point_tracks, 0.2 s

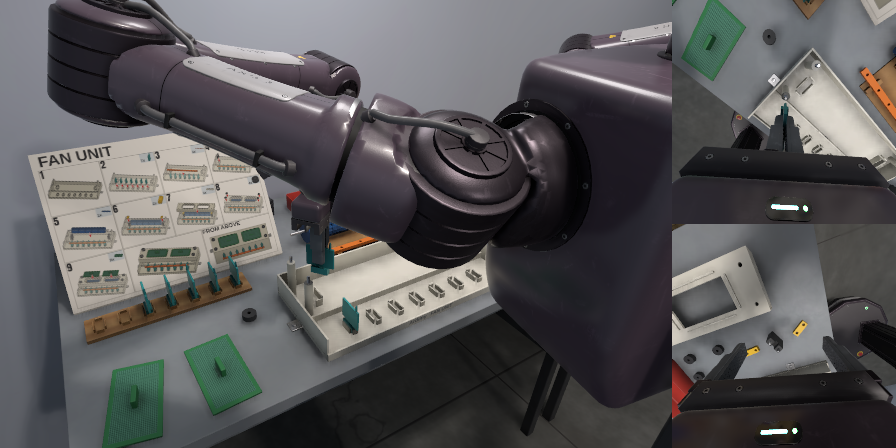R 455 -72 993, -1 86 51, 29 49 -82, 110. L -27 51 755, -1 86 50, 36 -47 81, 3. Base. Camera 569, 1 -86 -51
0: (555.6, 138.0, 0.932)
1: (523.1, 178.3, 1.046)
2: (562.7, 203.6, 0.939)
10: (318.6, 188.6, 0.695)
11: (321.6, 249.9, 0.764)
12: (316.3, 257.0, 0.746)
base: (0.000, 0.000, 0.000)

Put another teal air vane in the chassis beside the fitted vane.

0: (555.5, 138.1, 0.932)
1: (523.0, 178.4, 1.046)
2: (562.6, 203.7, 0.939)
10: (351.0, 198.1, 0.704)
11: (352.9, 259.0, 0.771)
12: (345.4, 264.1, 0.758)
